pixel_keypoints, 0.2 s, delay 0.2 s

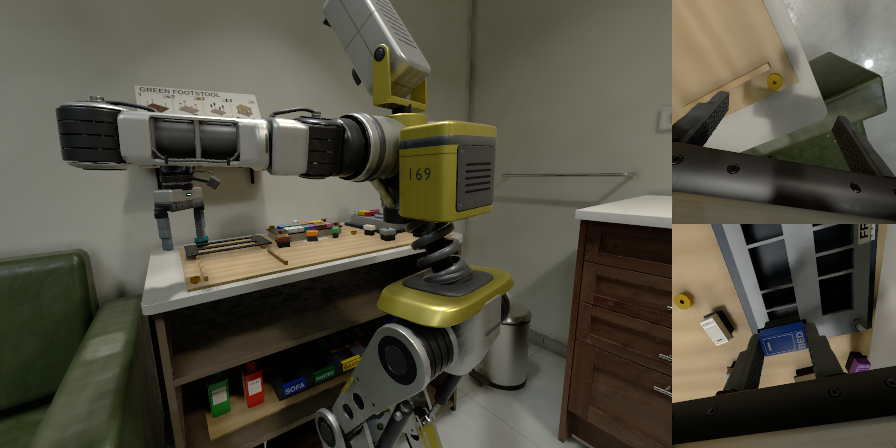R 220 -86 1254, 4 98 18, 84 -13 53, 43. L -363 36 722, 4 98 18, -17 18 -97, 110. Base. Camera 1075, -4 -98 -18

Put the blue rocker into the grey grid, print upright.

R551427501546471503555469498 L343447500 B500500500
